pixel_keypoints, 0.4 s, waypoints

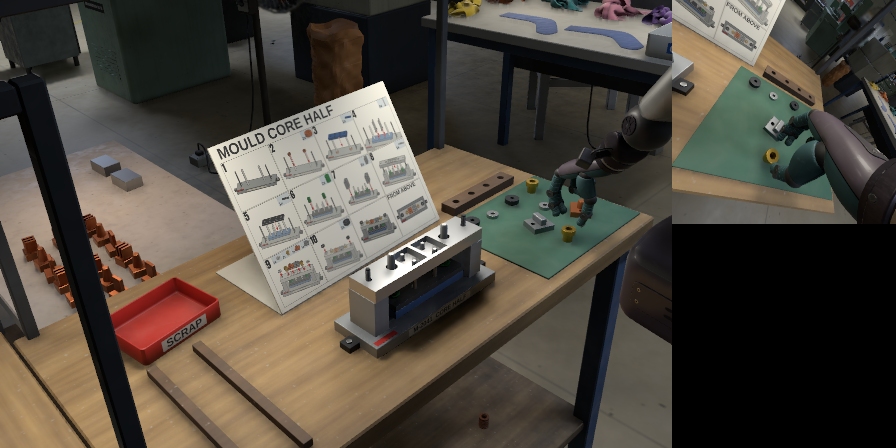R 435 -19 1266, 5 86 50, -50 -41 76, 36, tips 15 22 124, 24 73 125, 6 72 125, -10 40 66, -21 39 60. Base. Camera 702, -6 -86 -50

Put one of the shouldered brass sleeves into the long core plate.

R738417512742514510717493513t500499500i500499500m500500500r500500499l500500500 B500500500
